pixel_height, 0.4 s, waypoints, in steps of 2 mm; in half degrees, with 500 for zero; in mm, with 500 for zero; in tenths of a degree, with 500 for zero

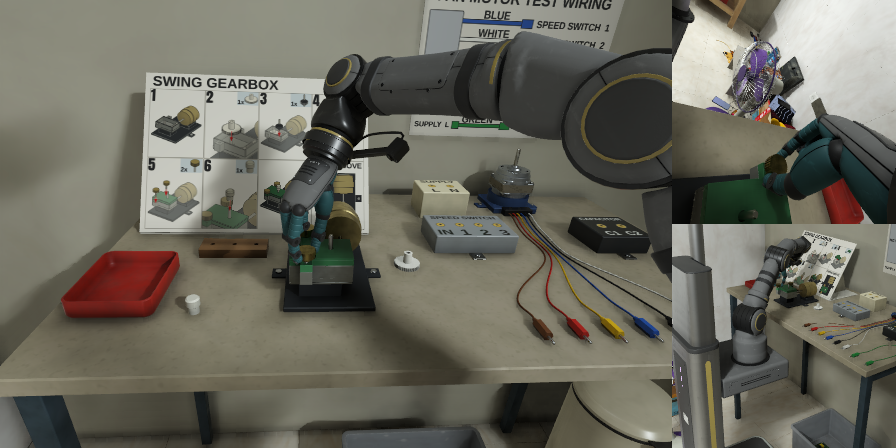R -28 238 427, 0 100 -1, -60 -1 -80, 11, tips 12 23 104, 13 55 106, 6 38 52. Base. Camera 1179, 2 42 91, 100 -4 0

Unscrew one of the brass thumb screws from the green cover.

R306249471500601499504t501497500i500504500m500500500 B500500500
